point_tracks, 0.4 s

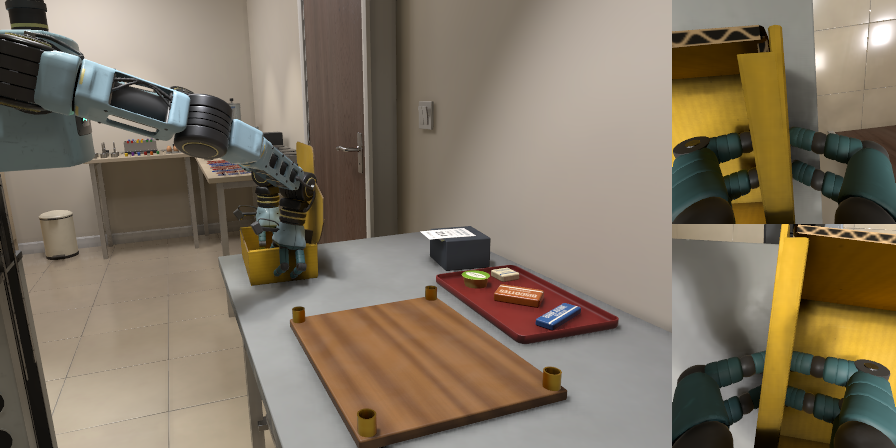R -124 128 1166, -18 98 9, -39 -16 91, 3, tips 19 -11 107, 19 8 104, -19 4 104, -19 -17 108. L -182 81 1380, -2 97 23, -18 -23 96, 5, tips 19 9 105, 19 -12 107, -19 -9 107, -19 13 106. Base. Camera 401, -4 -97 -24
0: (289.8, 227.7, 1.154)
1: (282.6, 280.2, 1.155)
2: (279.6, 277.6, 1.176)
3: (0.019, -0.011, 0.107)
4: (0.019, 0.008, 0.104)
5: (-0.019, 0.004, 0.104)
6: (-0.019, -0.017, 0.108)
10: (267.5, 209.7, 1.353)
11: (267.7, 251.6, 1.392)
12: (268.2, 254.2, 1.369)
13: (0.019, 0.009, 0.105)
14: (0.019, -0.012, 0.107)
15: (-0.019, -0.009, 0.107)
16: (-0.019, 0.013, 0.106)
base: (0.000, 0.000, 0.000)

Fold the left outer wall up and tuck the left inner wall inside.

0: (289.8, 231.0, 1.155)
1: (282.3, 283.2, 1.158)
2: (279.8, 280.8, 1.176)
3: (0.019, -0.003, 0.104)
4: (0.019, 0.000, 0.101)
5: (-0.019, 0.000, 0.102)
6: (-0.019, -0.015, 0.107)
10: (268.7, 214.5, 1.352)
11: (268.6, 256.4, 1.389)
12: (268.1, 258.6, 1.370)
13: (0.019, 0.007, 0.105)
14: (0.019, -0.009, 0.104)
15: (-0.019, -0.006, 0.104)
16: (-0.019, 0.012, 0.104)
